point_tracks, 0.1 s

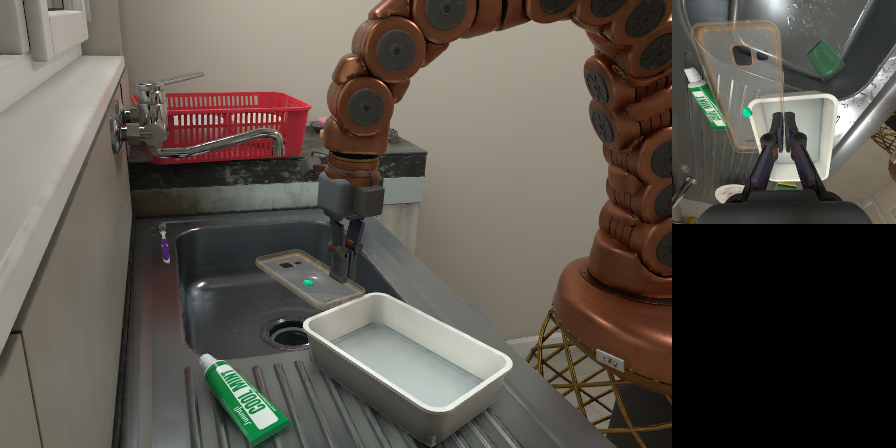R 9 61 749, -8 94 34, 78 -15 61, 1. Camera 448, 4 -93 -35
0: (350.1, 182.9, 0.708)
1: (335.8, 270.3, 0.743)
2: (347.8, 267.2, 0.756)

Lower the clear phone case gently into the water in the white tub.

0: (385.6, 195.0, 0.683)
1: (372.4, 285.1, 0.718)
2: (383.3, 281.1, 0.731)
